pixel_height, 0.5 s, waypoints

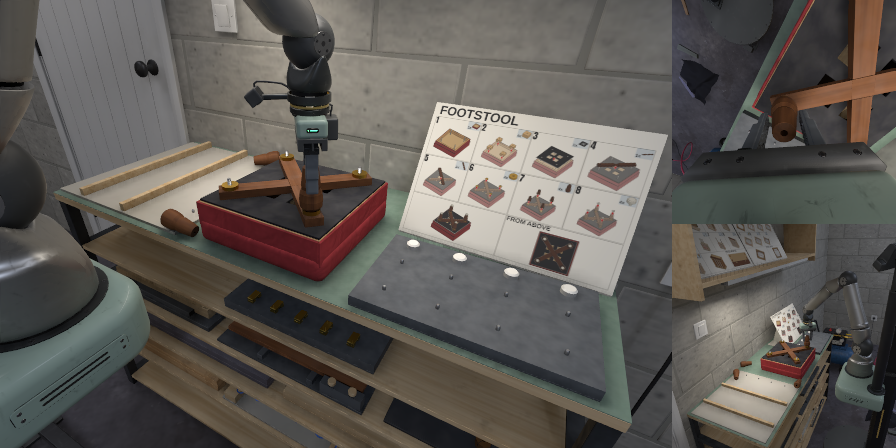R -39 276 620, 0 100 0, -13 0 99, 43. Base. Camera 457, 1 51 86, 100 -2 0

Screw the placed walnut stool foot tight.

R310180181500498500480 B500500500
